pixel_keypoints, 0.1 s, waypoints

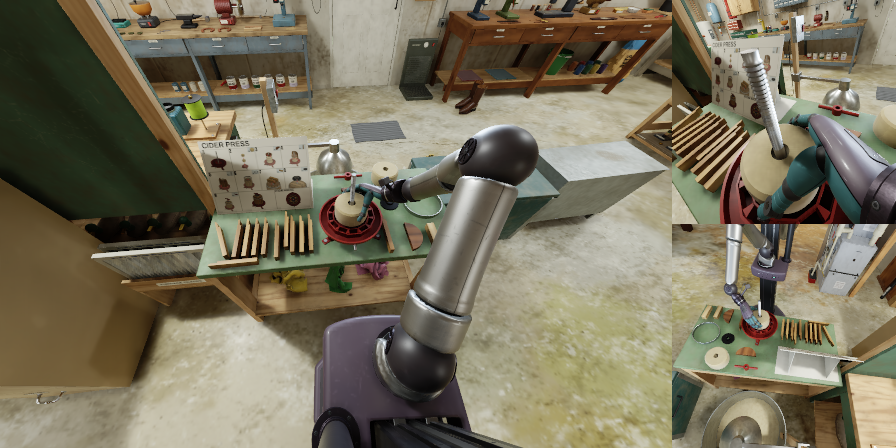R 58 -68 838, -65 62 44, -36 -76 54, 96, tips 16 -22 119, 21 113 120, 3 112 123, -13 108 121, -28 104 102. Base. Camera 773, 0 -59 -81

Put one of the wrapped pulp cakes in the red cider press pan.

R537445522521495523509462521t498530506i500475506m502480503r502485503l500500500
